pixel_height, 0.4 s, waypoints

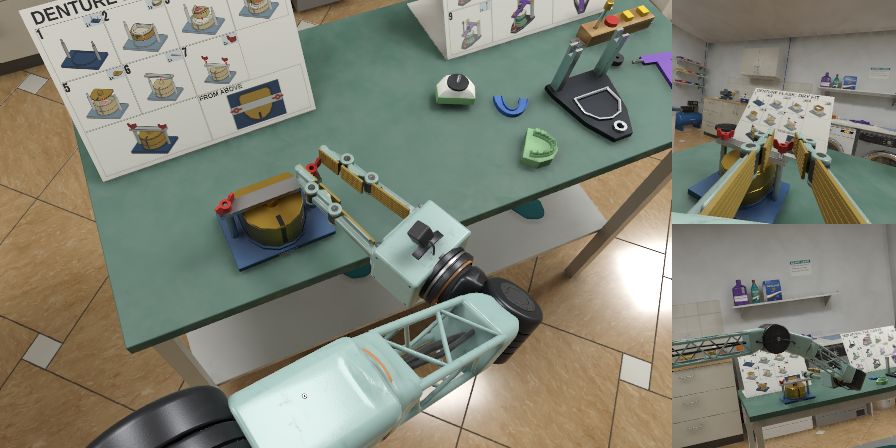R -18 691 484, -70 1 71, 71 -1 70, 38. Camera 832, 1 87 49, 100 -1 0

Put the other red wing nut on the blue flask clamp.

R319173133501505501491
